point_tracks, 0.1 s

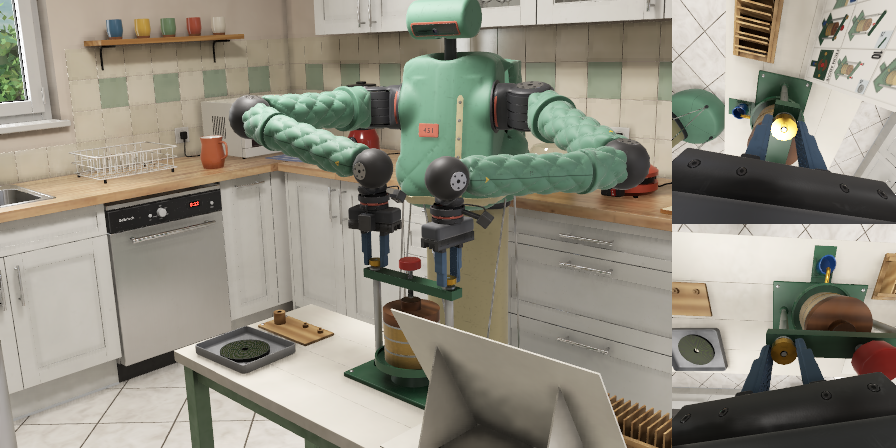R 90 81 1747, 4 97 24, 84 9 -53, 31. L 231 111 1595, 5 97 24, -76 19 -62, 30. Base. Camera 762, -5 -97 -24
0: (373.3, 207.0, 1.719)
1: (365.3, 257.8, 1.761)
2: (384.9, 260.4, 1.734)
10: (446.6, 220.3, 1.566)
11: (439.3, 280.0, 1.579)
12: (455.7, 274.2, 1.611)
base: (0.000, 0.000, 0.000)

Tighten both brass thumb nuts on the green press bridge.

0: (373.5, 207.2, 1.719)
1: (370.3, 257.4, 1.764)
2: (380.2, 261.2, 1.732)
10: (446.9, 220.3, 1.566)
11: (438.8, 278.3, 1.590)
12: (456.8, 275.9, 1.599)
